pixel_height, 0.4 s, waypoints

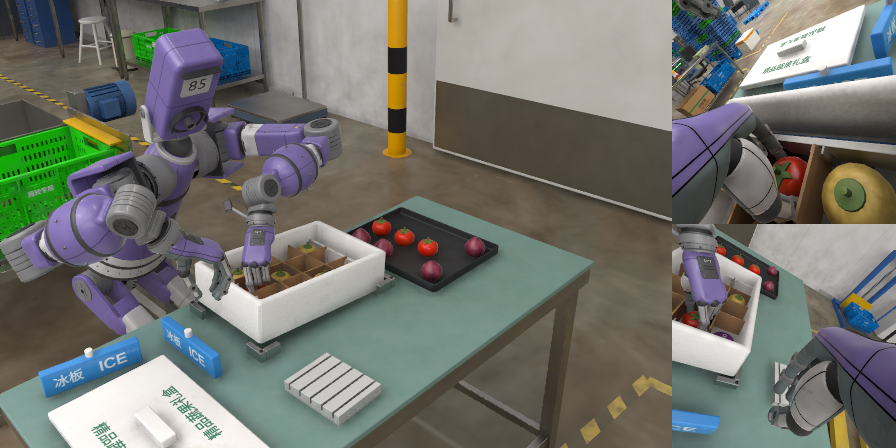R -267 673 1056, 0 100 0, 91 0 42, 14, tips 15 32 124, 21 62 125, 4 62 125, -13 62 122. L -213 826 1300, 1 100 -3, 4 3 100, 27, tips 13 -19 124, 16 -76 126, 6 -45 62, -11 -43 56. Base. Camera 905, -2 46 89, 100 4 0

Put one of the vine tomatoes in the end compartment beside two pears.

R205289232500500500499t500500500i500501500m500500500r500500500 L254280098500500500509t502506500i499493499m500500500r500500500 B500500500
